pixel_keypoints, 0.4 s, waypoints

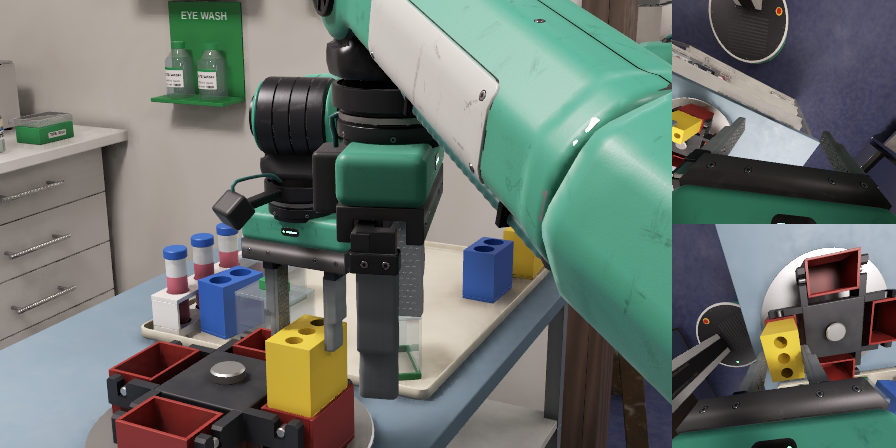R -28 103 894, 2 96 29, -88 -12 46, 48. L 35 65 560, 2 96 28, -20 28 -94, 110. Base. Camera 1354, -2 -96 -28

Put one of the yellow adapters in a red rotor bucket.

R467535513497718515446701509 L557368500 B500500500
